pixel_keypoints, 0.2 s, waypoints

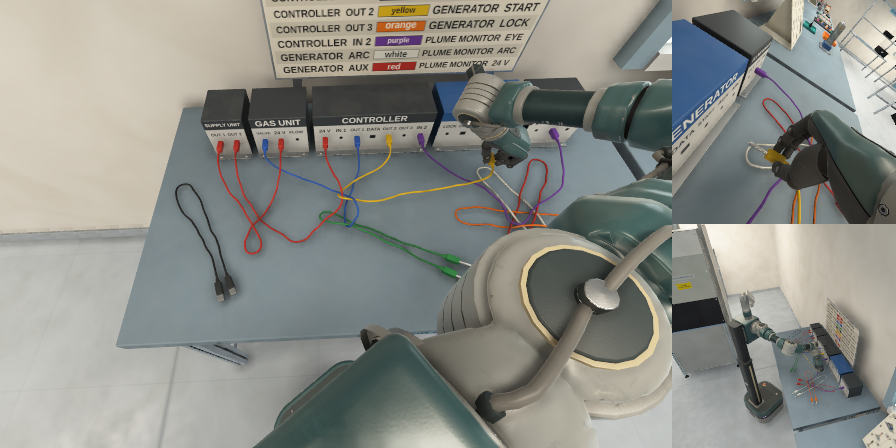R 365 -152 722, 5 39 92, 100 -2 -5, 9, tips 15 34 124, 23 58 126, 6 58 125, -10 43 56, -22 42 51. Base. Head -37 60. Camera 1440, 0 -49 -87

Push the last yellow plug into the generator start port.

R682354527653404523660404525t502518494i499491496m500493497r500500500l500500500 B500500500 E500500
